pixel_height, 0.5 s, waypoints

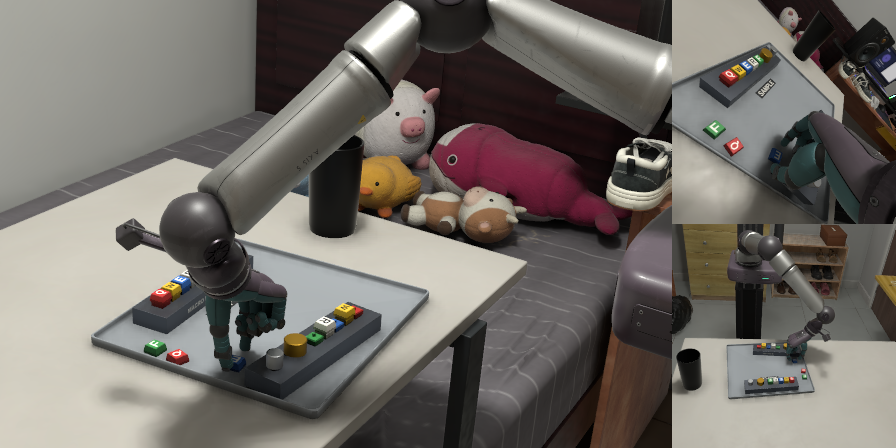R -88 647 1061, 0 100 0, 39 0 92, 18, tips 15 24 124, 15 70 125, 6 43 74, -10 40 66, -22 39 60. Base. Camera 675, 2 41 91, 100 -5 0

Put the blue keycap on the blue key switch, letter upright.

R235355020500502500494t500505500i500496500m500500499r500500499l500500500
